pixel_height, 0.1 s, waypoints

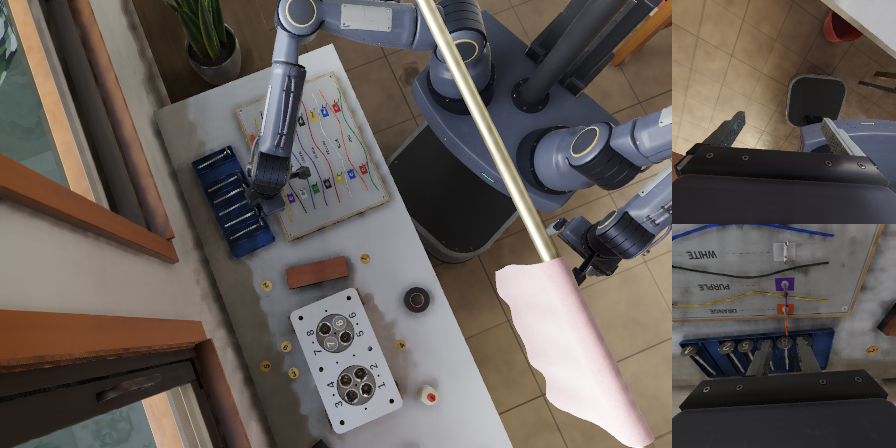R -180 1311 299, -21 97 -10, 44 0 -90, 35. L 495 1151 160, 0 100 0, -72 0 69, 110. Base. Camera 1365, 0 98 19, 100 0 0

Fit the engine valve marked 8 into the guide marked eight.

R260204040500500499500 L570250214500500500500 B500500501
